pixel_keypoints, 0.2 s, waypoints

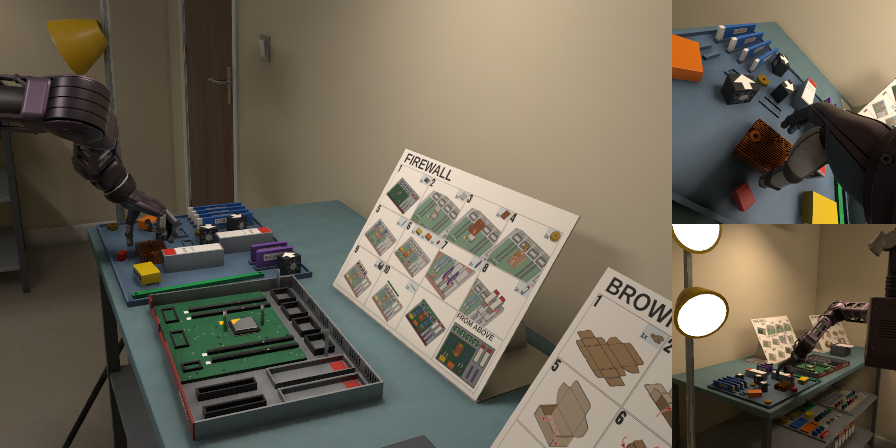R -384 31 1348, -4 94 34, 91 -11 40, 68, tips 13 -1 104, 20 79 105, 5 79 105, -9 34 55, -18 32 50. Base. Camera 554, 4 -94 -34

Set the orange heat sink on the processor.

R312444503295530504335523502t500500500i500499500m500500500r500500500l500500500 B500500500
